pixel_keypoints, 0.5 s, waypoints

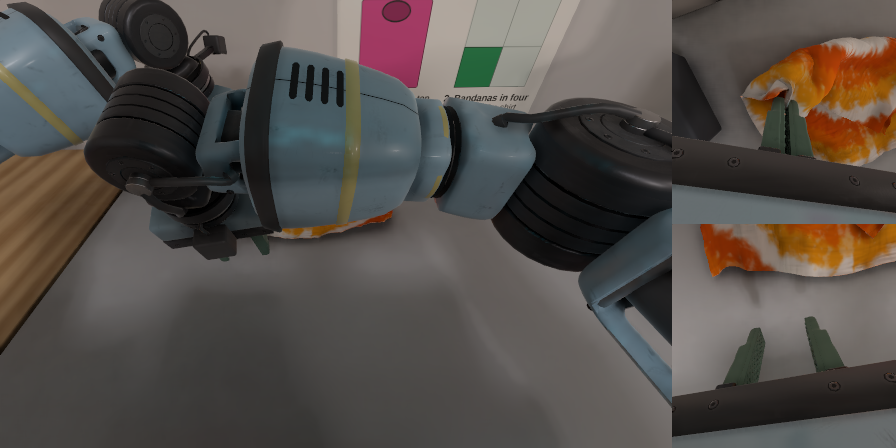R -125 33 405, 3 46 89, 99 -15 5, 44. L -168 -133 527, 25 43 87, 84 36 -41, 2. Base. Head 0 45. Camera 361, 0 -71 -71

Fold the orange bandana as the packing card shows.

R371465500 L368304500414387502407383498 B500510500
